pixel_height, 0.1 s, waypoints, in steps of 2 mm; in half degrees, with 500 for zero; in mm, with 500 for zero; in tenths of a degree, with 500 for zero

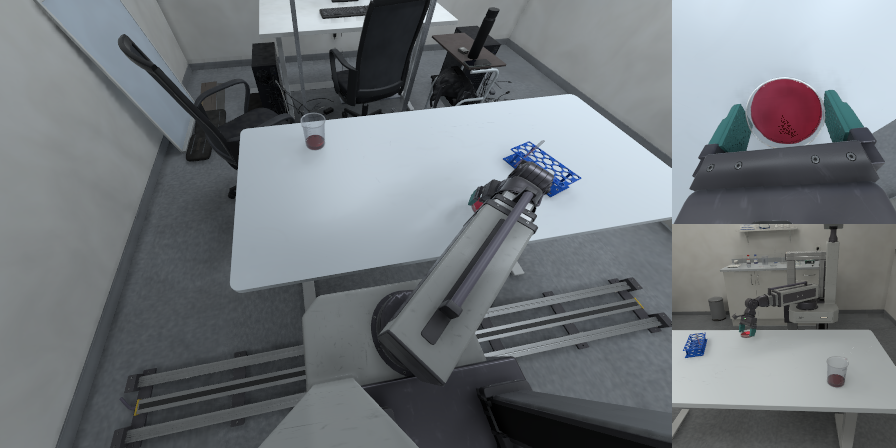R 479 567 416, 15 94 31, 90 0 -43, 89. Base. Camera 1358, 0 85 52, 100 0 0

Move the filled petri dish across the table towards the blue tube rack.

R489204395500501499497 B500500500
